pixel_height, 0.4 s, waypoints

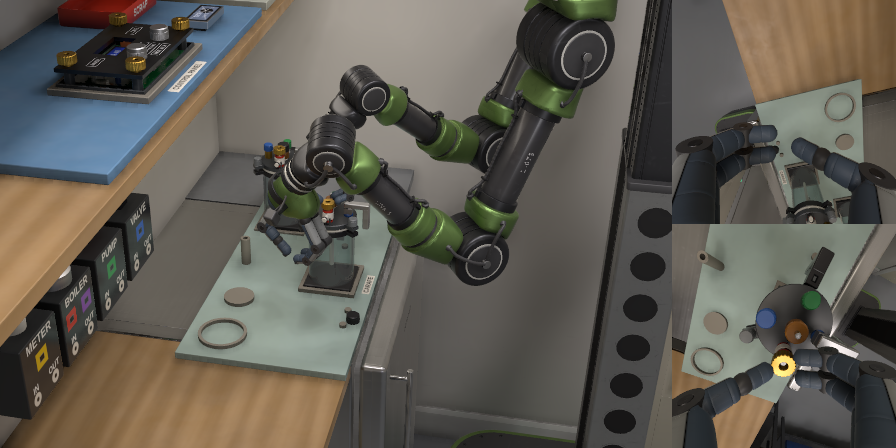R -11 905 1700, 0 100 0, 95 0 30, 19, tips 0 -19 129, 12 18 130, -12 17 130. L -66 870 1440, 0 100 0, -86 -1 52, 13, tips 0 16 129, 12 -15 131, -12 -15 130. Base. Camera 1117, 0 49 87, 100 0 0

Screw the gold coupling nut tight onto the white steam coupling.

R327203211500499500493t500504501i500495500m500497501 L293257247500500500501t500500500i500500500m500500500 B500500500
